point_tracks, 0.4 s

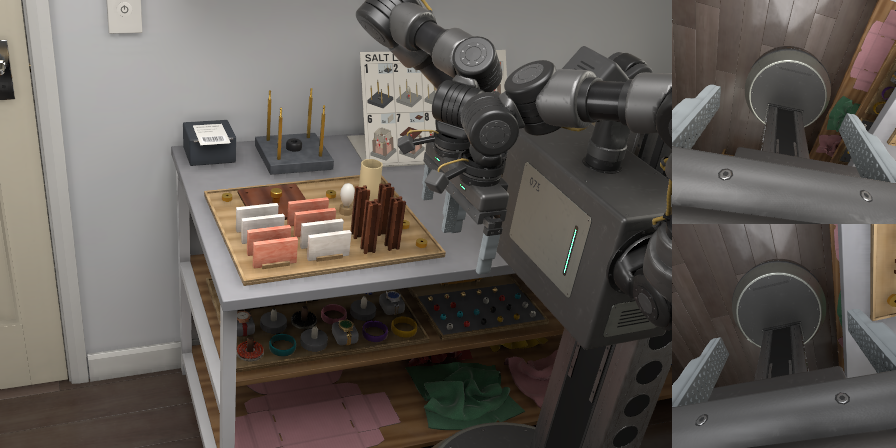R 195 -27 1500, -8 85 52, -33 -51 79, 110. L 204 33 1276, -8 85 52, -33 -52 79, 110. Base. Camera 982, 8 -85 -52
0: (450.2, 150.0, 1.438)
1: (456.1, 226.4, 1.448)
2: (425.8, 191.3, 1.551)
10: (477.8, 176.6, 1.213)
11: (446.7, 222.4, 1.327)
12: (484.5, 266.7, 1.224)
base: (0.000, 0.000, 0.000)

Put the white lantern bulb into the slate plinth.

0: (448.7, 149.7, 1.439)
1: (456.5, 226.0, 1.446)
2: (426.4, 192.6, 1.552)
10: (477.9, 176.5, 1.213)
11: (446.8, 222.4, 1.327)
12: (484.5, 266.7, 1.224)
